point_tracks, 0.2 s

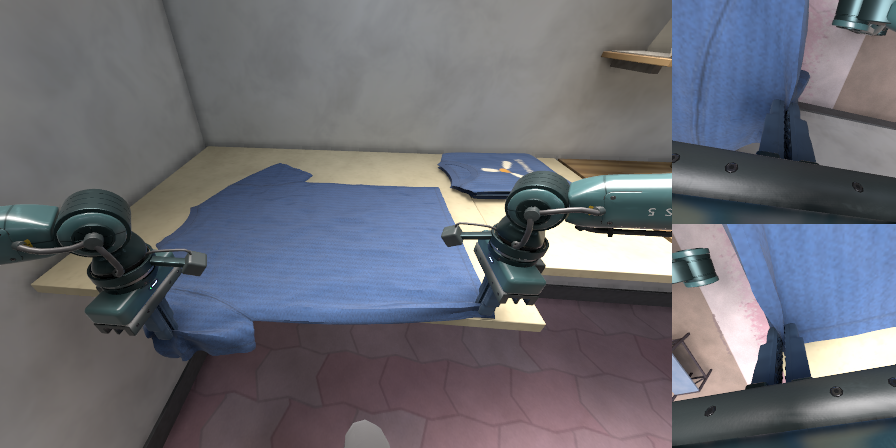R 255 138 463, 1 81 59, 8 -59 80, 5. L -269 166 429, 1 80 59, -9 59 -80, 3. Base. Head 5 37. Camera 1189, 0 -80 -60
0: (510.2, 251.8, 0.392)
1: (486.6, 310.1, 0.453)
2: (481.3, 297.9, 0.473)
10: (131.1, 275.5, 0.358)
11: (161.0, 334.4, 0.420)
12: (169.7, 321.1, 0.438)
base: (0.000, 0.000, 0.000)
head: (0.093, 0.640)

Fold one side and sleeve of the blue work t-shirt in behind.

0: (514.4, 258.2, 0.382)
1: (490.0, 317.7, 0.442)
2: (484.1, 304.0, 0.463)
10: (123.6, 283.9, 0.346)
11: (155.9, 342.4, 0.409)
12: (163.9, 330.2, 0.426)
